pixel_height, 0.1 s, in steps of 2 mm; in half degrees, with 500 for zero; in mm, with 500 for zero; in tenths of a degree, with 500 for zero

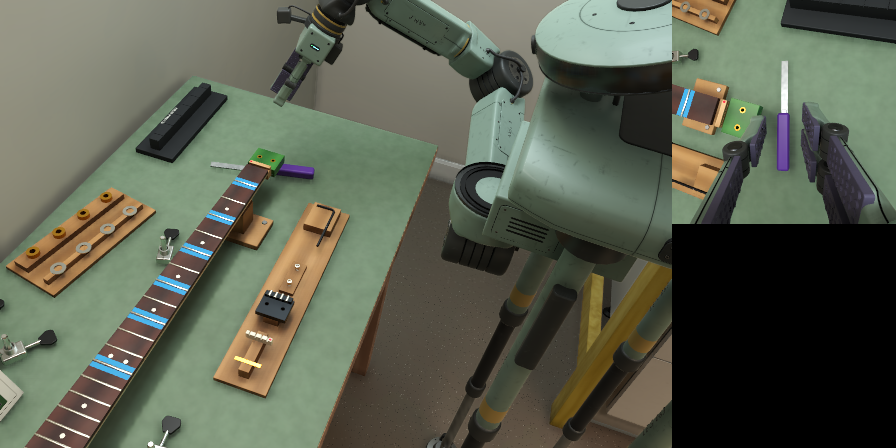R -41 665 1006, -46 88 -12, 7 17 98, 32. Base. Camera 1750, 6 71 70, 100 -9 0

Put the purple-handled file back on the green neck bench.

R282087547500501503500 B500500500
